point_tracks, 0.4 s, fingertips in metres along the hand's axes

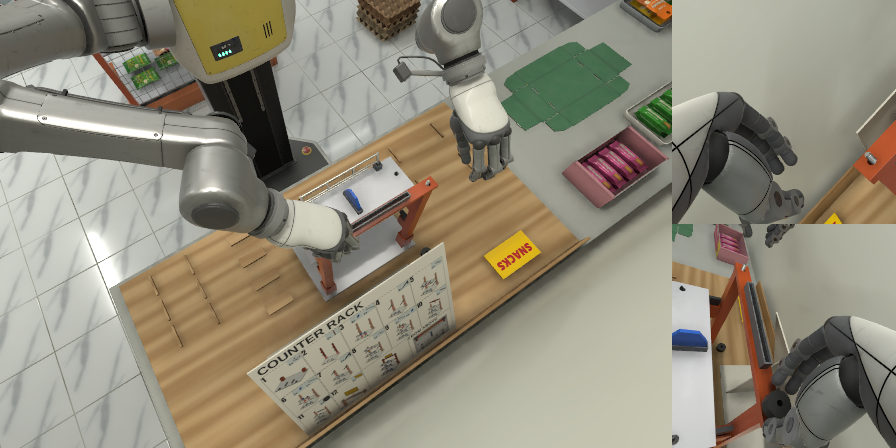R -22 32 600, 2 39 92, 100 6 -5, 33, tips 15 26 134, 26 75 136, 7 75 135, -11 43 71. L 240 -103 631, 25 55 80, -31 -73 60, 24, tips 15 -30 134, 25 -70 135, 7 -70 136, -12 -71 132. Base. Camera 1701, -2 -38 -92
0: (316.9, 212.6, 0.489)
1: (305.9, 241.5, 0.601)
2: (337.5, 243.3, 0.599)
3 thumb: (0.015, 0.026, 0.134)
4 index: (0.026, 0.075, 0.136)
5 middle: (0.007, 0.075, 0.135)
6 ring: (-0.011, 0.043, 0.071)
10: (475.3, 109.5, 0.536)
11: (464.6, 156.4, 0.644)
12: (478.1, 172.3, 0.618)
13 thumb: (0.015, -0.030, 0.134)
14 index: (0.025, -0.070, 0.135)
15 middle: (0.007, -0.070, 0.136)
16 ring: (-0.012, -0.071, 0.132)
base: (0.000, 0.000, 0.000)

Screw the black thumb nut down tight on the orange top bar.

0: (314.8, 214.6, 0.489)
1: (307.7, 253.1, 0.594)
2: (332.4, 233.9, 0.606)
10: (474.7, 110.7, 0.535)
11: (464.1, 157.3, 0.644)
12: (477.7, 173.2, 0.618)
13 thumb: (0.016, -0.030, 0.134)
14 index: (0.025, -0.070, 0.136)
15 middle: (0.007, -0.071, 0.136)
